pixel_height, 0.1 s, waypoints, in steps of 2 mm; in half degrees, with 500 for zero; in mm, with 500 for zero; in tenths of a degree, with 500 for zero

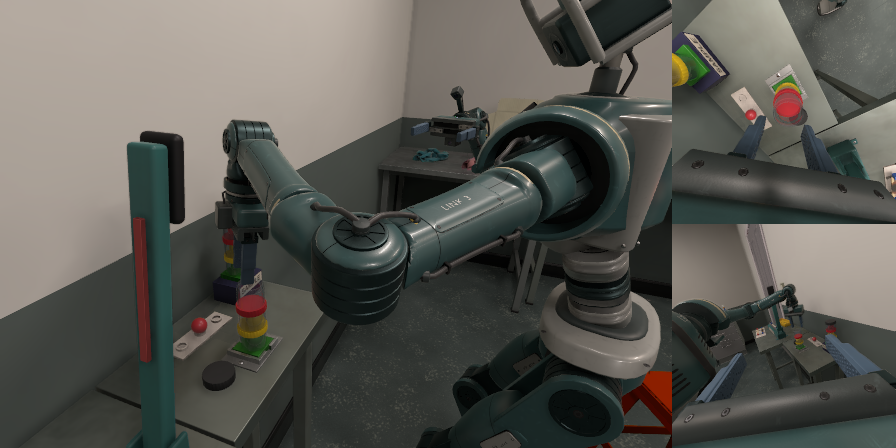R 248 138 932, -65 7 -75, -76 1 65, 110. L -143 313 558, -8 100 -5, 41 -1 -91, 50. Base. Camera 1301, 1 38 93, 100 -4 0

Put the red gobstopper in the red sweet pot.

R436133581 L217254503505399528500 B500500500
